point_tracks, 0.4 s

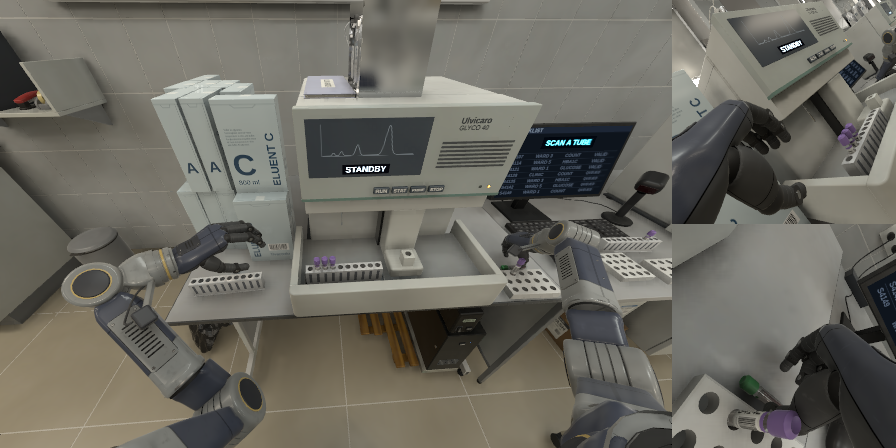R 577 118 754, 25 74 62, -8 -63 78, 24, tips 15 20 125, 16 74 125, 6 43 75, -10 40 67, -22 39 59. L -186 66 506, 56 26 78, -55 83 12, 49, tips 15 -15 124, 21 -79 125, 4 -79 125, -12 -79 122, -28 -81 109. Camera 574, 0 -78 -63
0: (520.3, 232.9, 0.679)
1: (515.8, 264.2, 0.737)
2: (506.8, 254.1, 0.771)
3: (0.015, 0.020, 0.125)
4: (0.016, 0.074, 0.125)
5: (0.006, 0.043, 0.075)
6: (-0.010, 0.040, 0.067)
7: (-0.022, 0.039, 0.059)
10: (192.8, 242.5, 0.412)
11: (242.2, 265.9, 0.510)
12: (258.1, 240.3, 0.502)
13: (0.015, -0.015, 0.124)
14: (0.021, -0.079, 0.125)
15: (0.004, -0.079, 0.125)
16: (-0.012, -0.079, 0.122)
17: (-0.028, -0.081, 0.109)

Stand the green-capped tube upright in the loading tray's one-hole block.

0: (519.1, 236.5, 0.684)
1: (513.3, 265.7, 0.747)
2: (507.2, 258.8, 0.770)
3: (0.016, 0.032, 0.123)
4: (0.016, 0.064, 0.124)
5: (0.006, 0.043, 0.072)
6: (-0.010, 0.040, 0.064)
7: (-0.021, 0.040, 0.057)
10: (192.8, 242.5, 0.412)
11: (242.3, 265.9, 0.510)
12: (258.1, 240.4, 0.502)
15: (0.004, -0.078, 0.125)
17: (-0.028, -0.082, 0.109)
